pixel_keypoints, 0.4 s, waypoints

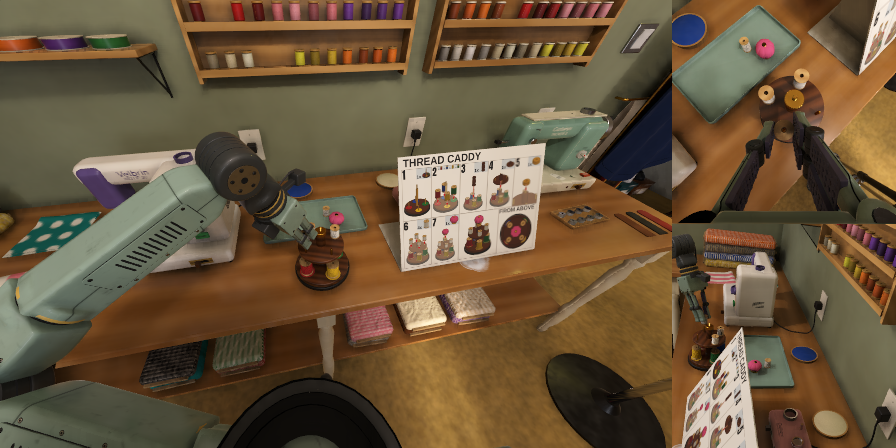R -75 24 522, 25 40 88, 83 38 -40, 22. Base. Camera 536, 0 -73 -68

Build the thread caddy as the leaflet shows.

R441482509462515499469520516 B500500500
